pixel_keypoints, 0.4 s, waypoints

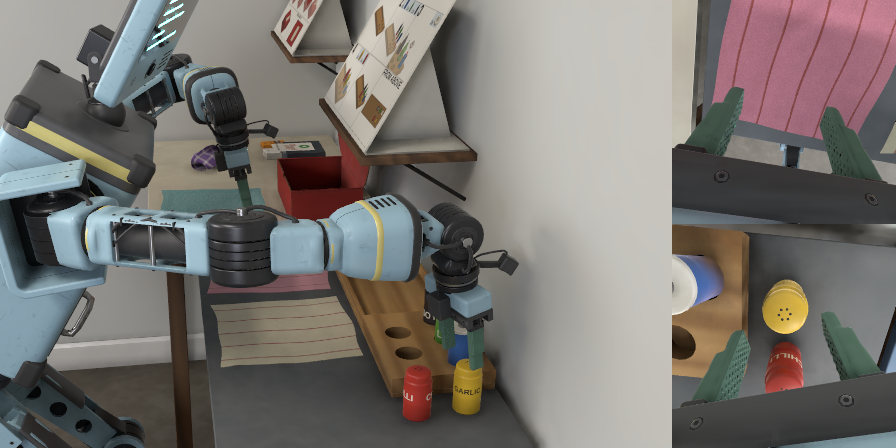R 196 197 1434, 12 90 42, 48 32 -82, 62. L -192 -53 1969, 16 91 38, 17 36 -92, 66. Base. Camera 798, 1 -93 -35

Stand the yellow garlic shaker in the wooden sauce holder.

R620590498609673498640708498 L398383500 B500500500
